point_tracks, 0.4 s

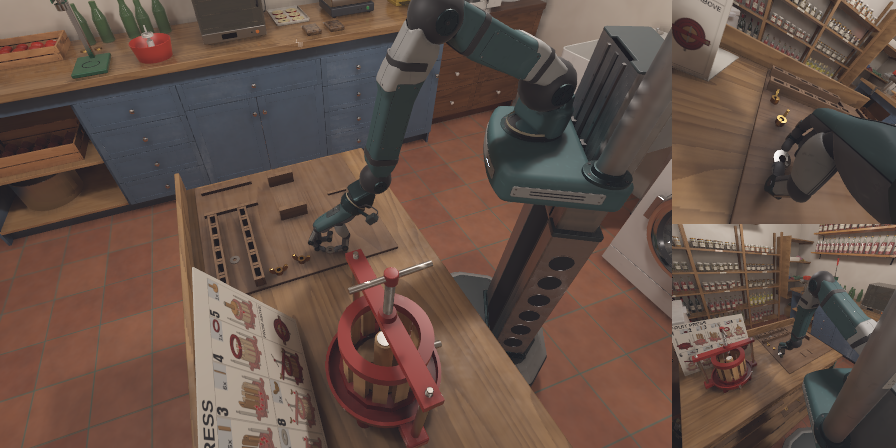R -18 73 991, 1 85 53, -100 -1 4, 12, tips 18 26 107, 18 61 108, 6 44 66. Base. Camera 774, -5 -70 -71
0: (327.1, 211.4, 0.928)
1: (334.0, 250.8, 0.990)
2: (322.0, 250.6, 0.992)
3: (0.018, 0.026, 0.107)
4: (0.018, 0.061, 0.108)
5: (0.006, 0.044, 0.066)
base: (0.000, 0.000, 0.000)

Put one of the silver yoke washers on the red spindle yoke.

0: (326.6, 202.5, 0.902)
1: (333.2, 243.5, 0.965)
2: (322.1, 243.3, 0.966)
3: (0.017, 0.027, 0.106)
4: (0.019, 0.057, 0.107)
